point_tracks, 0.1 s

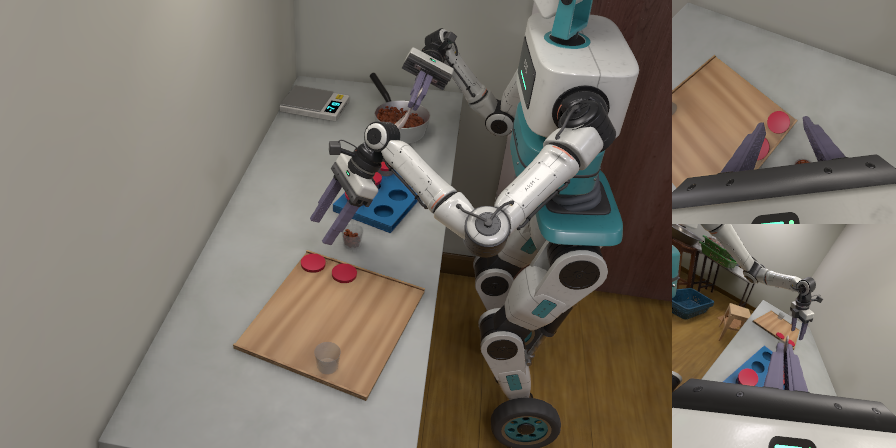R 203 -313 1765, -32 76 -56, -89 -45 -9, 3. L -30 9 1561, -50 75 43, -36 -63 69, 70. Base. Camera 1091, 1 -78 -63
0: (425.1, 72.7, 1.833)
1: (417.5, 104.4, 1.766)
2: (409.6, 100.2, 1.764)
10: (348.4, 186.1, 1.509)
11: (315.2, 214.7, 1.591)
12: (328.9, 239.5, 1.530)
base: (0.000, 0.000, 0.000)

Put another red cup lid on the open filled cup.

0: (425.0, 72.7, 1.833)
1: (416.9, 104.0, 1.766)
2: (410.2, 100.5, 1.764)
10: (336.4, 186.1, 1.504)
11: (304.8, 220.8, 1.577)
12: (326.3, 242.6, 1.521)
